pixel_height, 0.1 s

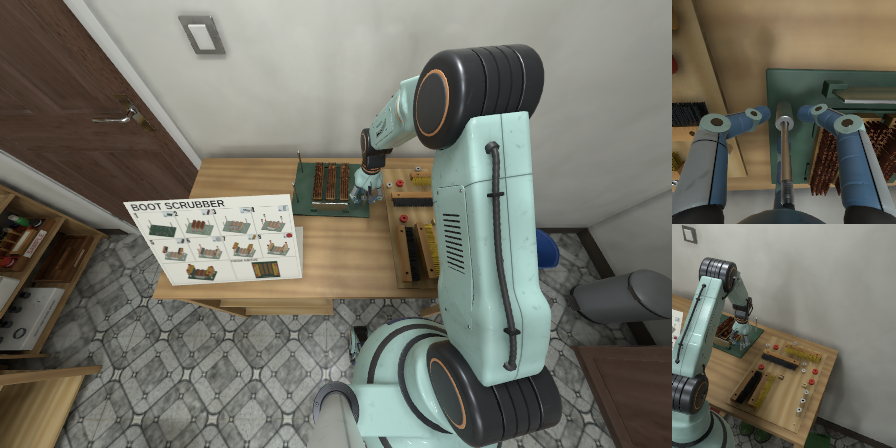R 104 678 472, -2 100 -2, -86 -1 51, 37, tips 0 -26 146, 22 13 147, -23 14 147. Base. Head 0 62. Camera 741, 0 88 47, 100 0 0

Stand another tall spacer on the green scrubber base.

R365189104500500500499t500500500i501501500m500499500 B500500500
